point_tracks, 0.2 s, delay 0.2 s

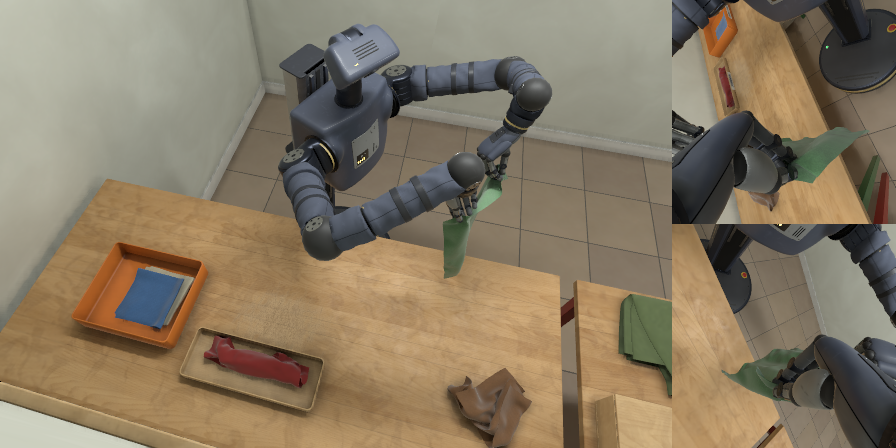R 293 -19 1015, 35 72 60, -10 -60 79, 0, tips 14 43 125, 20 53 126, 4 52 127, -13 47 122, -28 49 109. L 424 -138 1116, 37 71 60, 93 -25 -27, 0, tips 15 -35 126, 23 -50 125, 3 -50 127, -12 -45 120, -28 -49 109. Base. Camera 1219, -1 -53 -85
0: (447.3, 175.7, 0.943)
1: (458.4, 217.7, 1.007)
2: (455.7, 212.7, 1.023)
3: (0.014, 0.043, 0.125)
4: (0.020, 0.053, 0.126)
5: (0.004, 0.052, 0.127)
6: (-0.013, 0.047, 0.122)
7: (-0.028, 0.049, 0.109)
10: (489.1, 132.3, 1.044)
11: (499.9, 169.5, 1.113)
12: (492.0, 171.7, 1.118)
13: (0.015, -0.035, 0.126)
14: (0.023, -0.050, 0.125)
15: (0.003, -0.050, 0.127)
16: (-0.012, -0.045, 0.120)
17: (-0.028, -0.049, 0.109)
base: (0.000, 0.000, 0.000)

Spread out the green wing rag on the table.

0: (444.5, 174.6, 0.948)
1: (457.2, 216.7, 1.009)
2: (454.5, 212.0, 1.025)
3: (0.017, 0.064, 0.118)
4: (0.020, 0.041, 0.122)
5: (0.004, 0.045, 0.123)
6: (-0.013, 0.048, 0.122)
10: (487.0, 131.8, 1.049)
11: (498.8, 169.2, 1.115)
12: (491.0, 171.4, 1.121)
13: (0.017, -0.055, 0.119)
14: (0.020, -0.039, 0.121)
15: (0.004, -0.043, 0.124)
